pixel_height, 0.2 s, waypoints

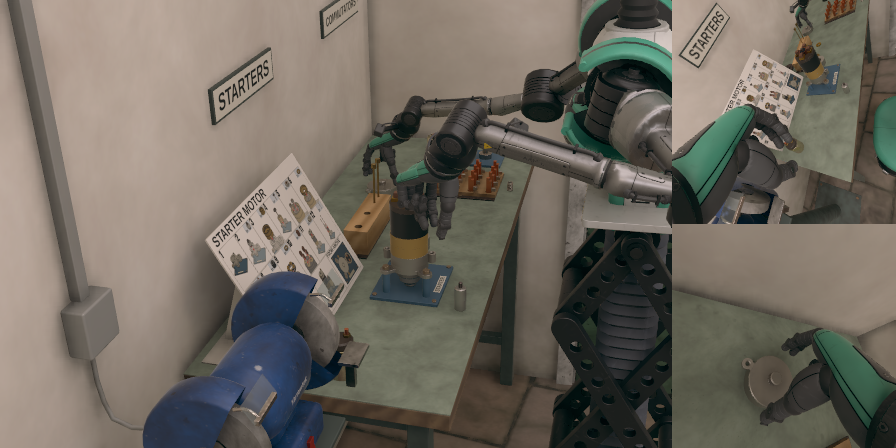R 72 908 2153, -1 100 0, -66 0 75, 90, tips 15 -6 125, 23 99 126, 6 99 125, -10 40 66, -21 39 59. L 122 613 1245, 0 100 1, 38 1 -93, 24, tips 15 -27 124, 23 -67 125, 6 -66 125, -10 -41 66, -21 -39 60. Base. Camera 956, -2 44 90, 100 5 0

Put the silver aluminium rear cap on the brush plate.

R381181029500500500501t500500500i500500500m500500500r500500499l500500500 L434224343500500500501t500500500i500500500m500500500l500500500 B500500500
